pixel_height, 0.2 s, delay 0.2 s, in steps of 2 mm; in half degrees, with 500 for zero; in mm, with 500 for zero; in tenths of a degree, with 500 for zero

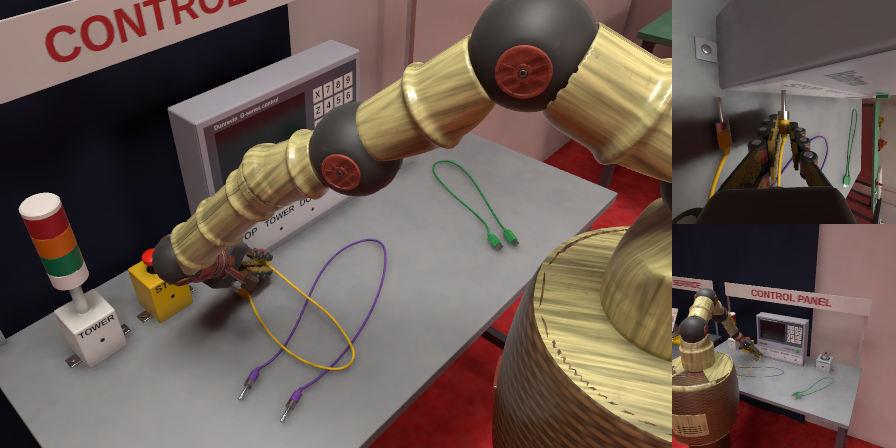R -171 829 902, 36 65 67, 45 -75 49, 13. Base. Camera 1735, -1 63 78, 100 2 0

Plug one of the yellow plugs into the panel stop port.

R258259453500500500487 B500500500
